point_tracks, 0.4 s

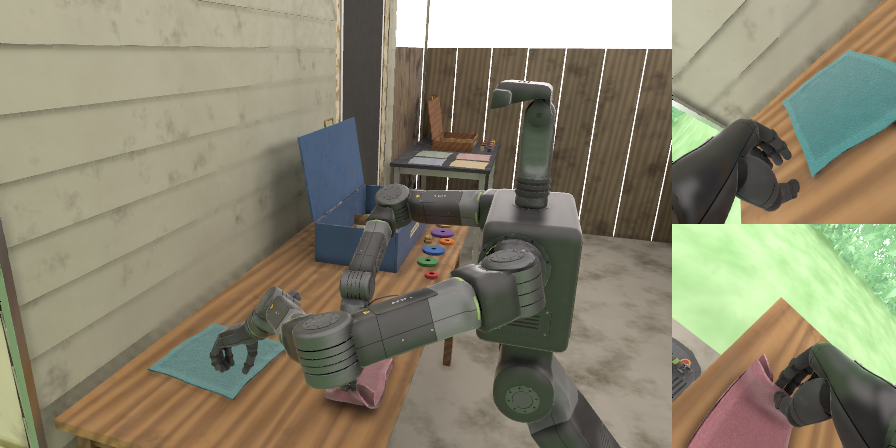R 39 364 1202, 1 93 38, -26 37 -89, 1, tips 16 42 122, 20 57 125, 4 58 124, -13 54 122, -28 55 109. L -227 326 1209, -10 93 35, 90 24 -37, 27, tips 15 -26 124, 21 -68 125, 4 -68 125, -13 -68 121, -28 -70 109. Base. Camera 1572, 1 -95 -31
0: (352.1, 337.7, 1.157)
1: (352.9, 379.0, 1.212)
2: (350.8, 384.7, 1.193)
3: (0.016, 0.042, 0.122)
4: (0.020, 0.057, 0.125)
5: (0.004, 0.058, 0.124)
6: (-0.013, 0.054, 0.122)
7: (-0.028, 0.055, 0.109)
10: (238.6, 319.4, 1.167)
11: (245.0, 367.9, 1.201)
12: (228.2, 361.0, 1.218)
13: (0.015, -0.026, 0.124)
14: (0.021, -0.068, 0.125)
15: (0.004, -0.068, 0.125)
16: (-0.013, -0.068, 0.121)
17: (-0.028, -0.070, 0.109)
base: (0.000, 0.000, 0.000)

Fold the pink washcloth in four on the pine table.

0: (354.6, 323.9, 1.175)
1: (355.0, 366.4, 1.226)
2: (353.1, 371.5, 1.207)
3: (0.017, 0.047, 0.120)
4: (0.020, 0.051, 0.123)
5: (0.004, 0.057, 0.124)
6: (-0.013, 0.055, 0.122)
10: (238.5, 319.4, 1.167)
11: (245.0, 368.0, 1.201)
12: (228.1, 361.1, 1.218)
14: (0.021, -0.067, 0.125)
15: (0.004, -0.067, 0.125)
